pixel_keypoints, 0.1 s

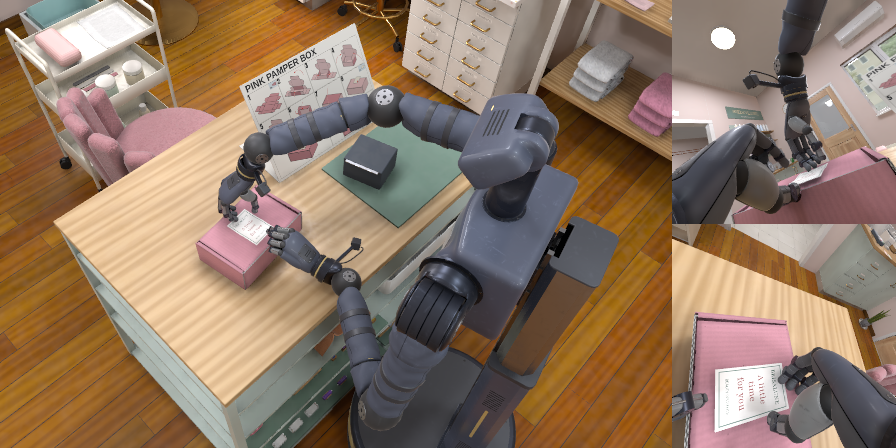R -237 -29 1610, 19 53 83, -95 32 2, 37, tips 15 21 124, 21 74 125, 4 73 126, -12 73 122, -27 75 109. L -155 31 1563, -74 -18 65, 43 63 65, 13, tips 16 -26 125, 16 -64 125, 6 -44 74, -10 -40 66, -22 -40 59. Base. Camera 2233, 3 -59 -81

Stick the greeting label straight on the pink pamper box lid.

R393445504420478503397490504t500500500i501507501m500501500r500500500l500500500 L477542503446532501441522505t499497499i500500500m500500500r500500500l501500500 B500500500
